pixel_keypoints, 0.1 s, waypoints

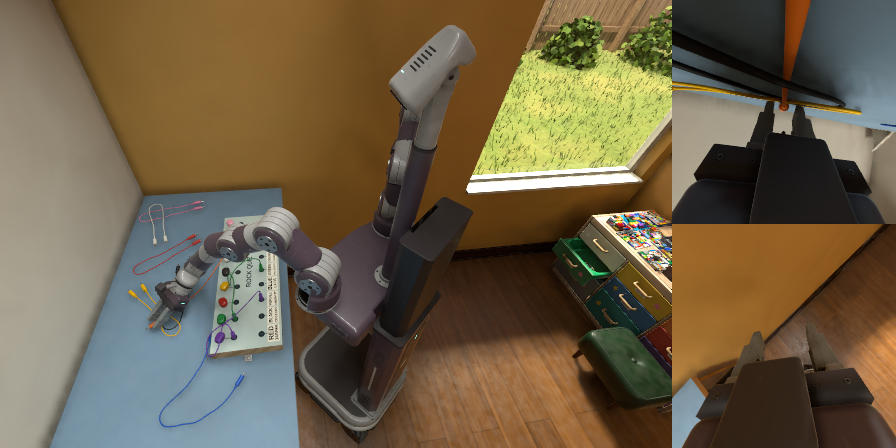R 277 -268 1400, 8 22 97, 89 42 -17, 60. L -596 319 1088, -59 80 -3, 72 51 -47, 28. Base. Camera 1043, 5 -71 -70

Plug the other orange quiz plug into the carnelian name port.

R567386501 L342600503324650503317636503
